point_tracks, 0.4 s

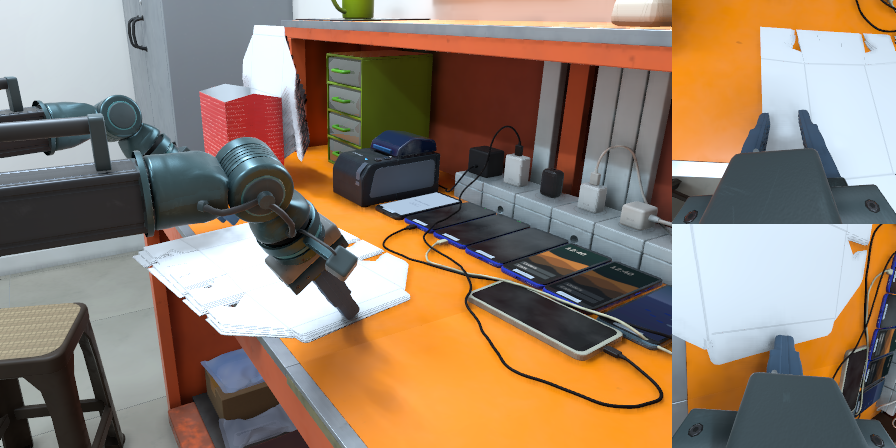R 15 104 700, 40 62 68, 71 -67 19, 0. L -190 -13 969, 61 61 50, 57 10 -82, 34. Camera 366, -1 -93 -36
0: (304.9, 250.3, 0.618)
1: (341.0, 312.0, 0.698)
2: (352.4, 300.8, 0.702)
10: (172.7, 169.4, 0.909)
11: (231.8, 216.7, 0.947)
12: (219.1, 213.9, 0.991)

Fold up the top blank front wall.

0: (297.5, 245.4, 0.629)
1: (334.4, 306.4, 0.709)
2: (345.6, 295.3, 0.713)
10: (172.9, 169.4, 0.909)
11: (231.8, 216.7, 0.947)
12: (219.1, 213.9, 0.991)
